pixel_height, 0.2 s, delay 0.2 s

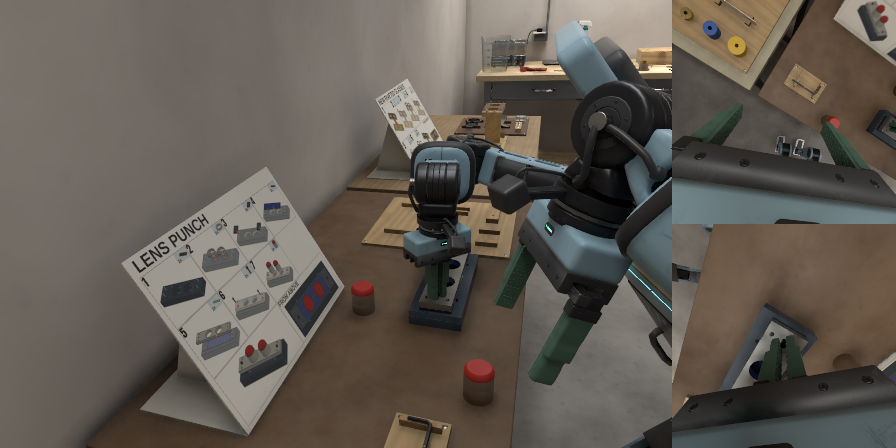R 149 499 807, 0 100 0, -92 0 -40, 8. L 164 311 422, -34 94 2, 3 -1 100, 110. Base. Camera 556, -3 40 92, 100 7 0

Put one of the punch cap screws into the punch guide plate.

R436291055500510500492 L523328245 B500500500
